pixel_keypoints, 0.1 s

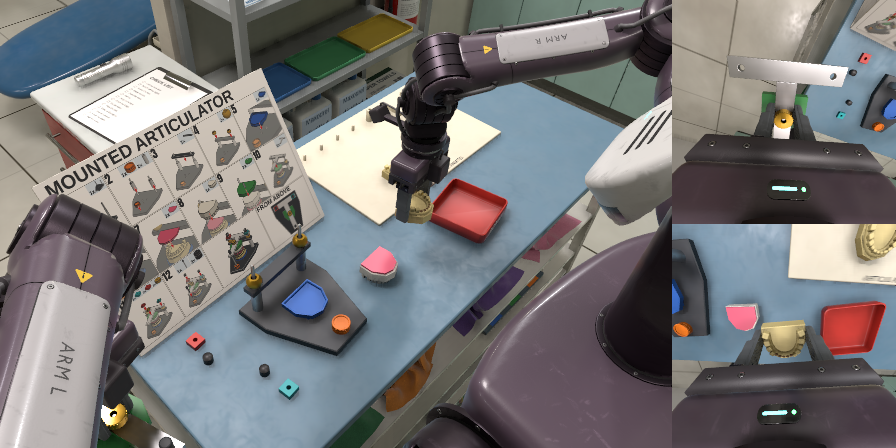R 132 -35 983, -2 70 72, 59 -57 57, 59. L -246 208 625, -1 70 72, 45 -63 63, 26. Base. Camera 791, 1 -70 -72

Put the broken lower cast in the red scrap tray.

R607371530588469531606437524 L241694500281771487268793513 B500500500
